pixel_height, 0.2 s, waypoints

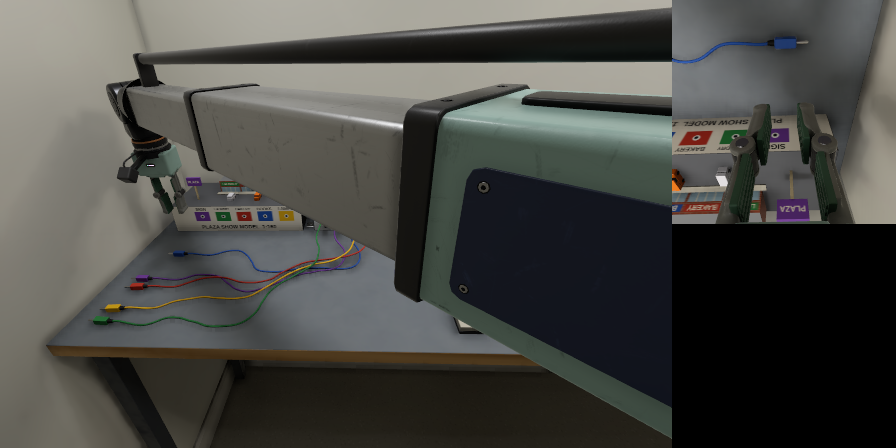R -378 305 645, 0 100 8, -100 0 5, 22. Base. Camera 421, -2 49 87, 100 3 0

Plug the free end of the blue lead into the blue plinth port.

R173206113500493500500 B500500500
